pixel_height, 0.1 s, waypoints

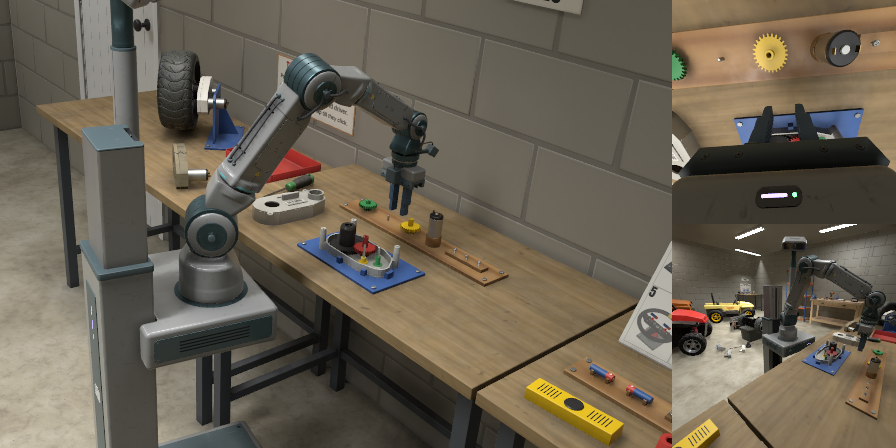R 215 786 1818, -1 100 0, 63 1 -78, 30. Base. Camera 888, 3 42 91, 100 -7 0

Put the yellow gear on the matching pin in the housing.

R407208087500499500500 B501500500
